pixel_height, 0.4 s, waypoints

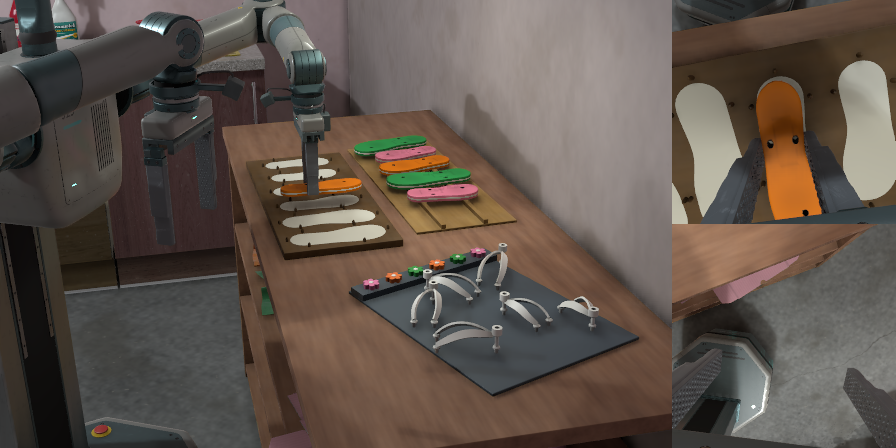R -231 502 1252, 0 100 0, -31 0 -95, 128. L -75 691 1893, 0 100 0, -18 0 98, 42. Base. Camera 753, -1 38 92, 100 3 0

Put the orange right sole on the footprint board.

R187217250500500500500 L309187054500499500497 B500500500
